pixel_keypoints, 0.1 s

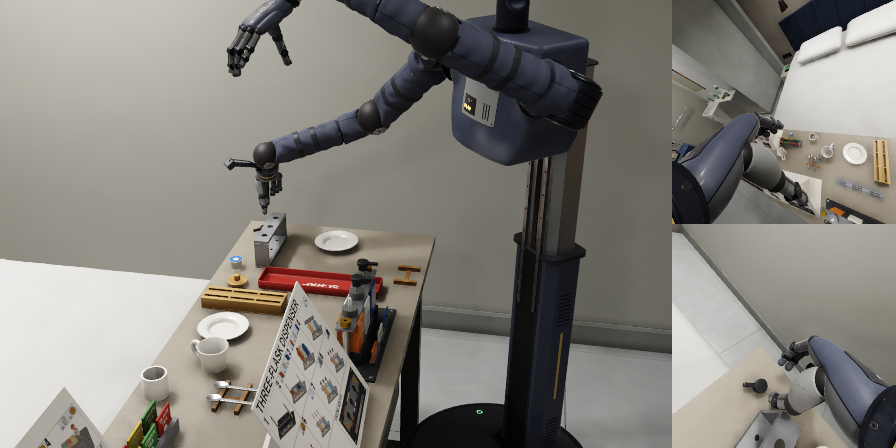R -208 -55 2566, 3 90 44, -9 -43 90, 42, tips 15 18 125, 24 75 125, 6 75 125, -10 40 66, -21 39 59. L -153 -324 1790, 2 89 45, 89 -22 40, 96, tips 15 12 123, 21 -106 124, 4 -106 125, -13 -107 122, -28 -104 102. Base. Camera 1183, -2 -89 -45

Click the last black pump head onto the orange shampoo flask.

R427427504428489506428478503t500501500i500500501m500500499r500500500l500500500 L421172500450255500397267500 B500500500
